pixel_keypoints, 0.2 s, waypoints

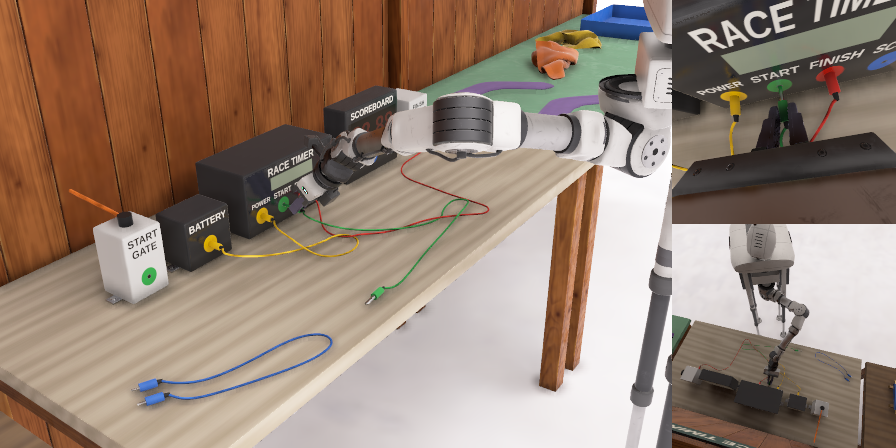R -83 -40 1723, -50 48 72, 62 -37 69, 13. Base. Camera 781, -4 -89 -45

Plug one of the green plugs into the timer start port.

R486429503457473505463468500 B500500500
